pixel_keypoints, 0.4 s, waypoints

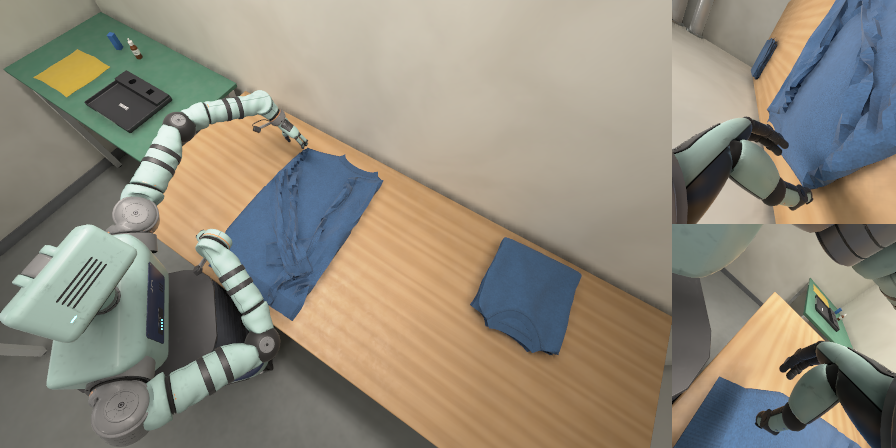R -404 76 979, -2 42 91, -70 -65 28, 54, tips 12 6 104, 17 73 105, 3 72 105. L -159 -323 1196, 12 29 95, -88 -41 24, 53, tips 13 -6 104, 17 -72 105, 3 -73 106. Base. Camera 1048, 1 -43 -90

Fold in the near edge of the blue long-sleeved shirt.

R362522569382549565369533558t500500500i500500500m500500500 L454365541456381540471394535t500500500i500500500m500500500 B500500500
